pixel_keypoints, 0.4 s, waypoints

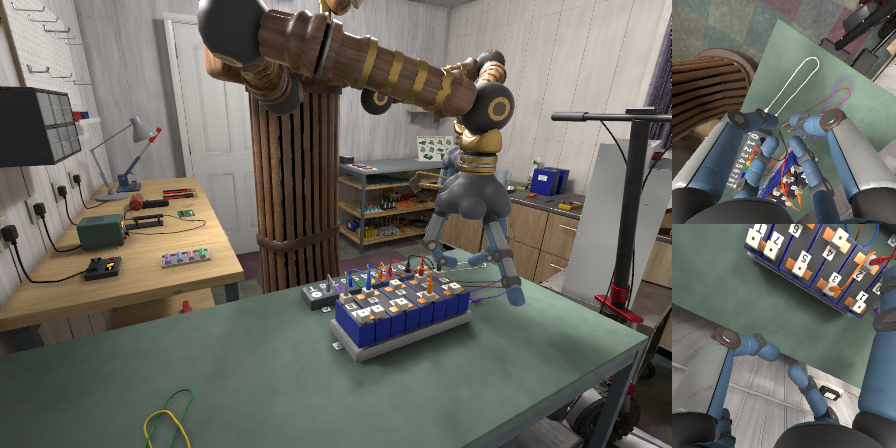R 242 79 624, -1 95 33, 98 -5 17, 24, tips 0 -22 163, 146 0 157, 0 22 163, -146 0 157. L 406 -81 1093, -1 95 33, 99 -5 16, 30, tips 0 25 179, 25 0 179, 0 -25 178, -25 0 179. Base. Camera 529, 1 -94 -33

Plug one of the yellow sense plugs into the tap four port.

R626479468605572471630569473m500499500r500500501 L625410500625463500614464501t500500500i500500500m500500500r500500500 B500500500
